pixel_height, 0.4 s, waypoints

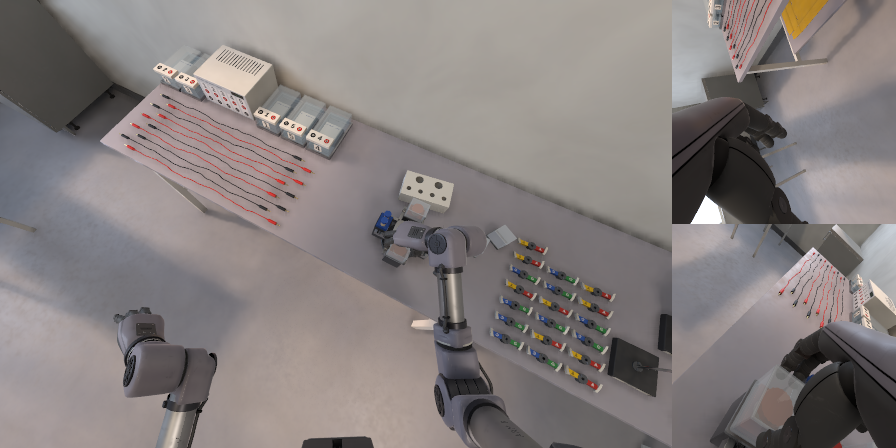R 192 762 216, 1 100 1, -89 0 46, 54, tips 15 12 124, 24 81 125, 5 80 125, -12 43 55, -28 40 51. L -449 654 -41, -68 63 -36, 24 -27 -93, 96, tips 15 12 123, 26 -105 124, 5 -106 125, -16 -106 122, -40 -102 103. Base. Camera 916, 0 93 36, 100 0 0

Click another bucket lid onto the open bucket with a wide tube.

R399248155500500500485t504541489i498479496m500478494r500499501l500500500 L137344262 B500500500
